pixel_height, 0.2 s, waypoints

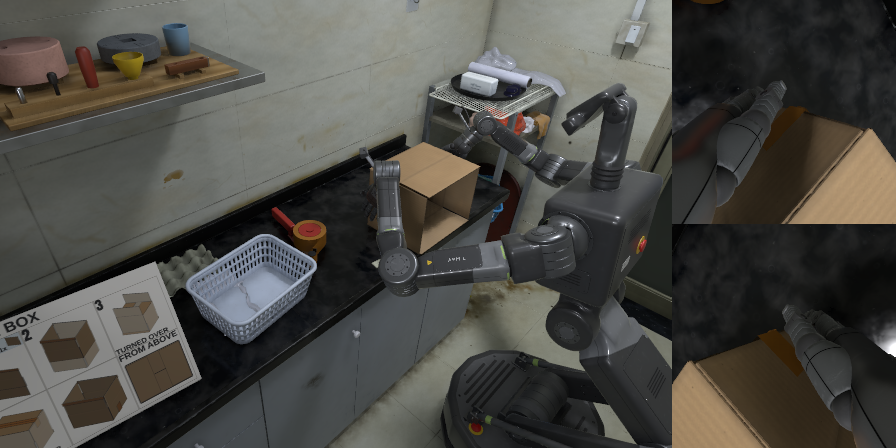R 357 773 1396, -78 40 -48, 5 81 59, 30, tips 55 104 74, 27 143 97, 4 153 102, -18 145 97, -40 123 85. L 179 774 1227, 52 40 76, 59 -81 3, 30, tips 56 -104 75, 27 -144 97, 4 -153 102, -18 -144 98, -40 -122 85. Base. Camera 934, 1 60 80, 100 -2 0

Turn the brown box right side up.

R436168156524500524500t500500500i500501500m500500500r500500501l499500500 L390193155525500523499i500501500m500501500r500500500l500499500 B500499500
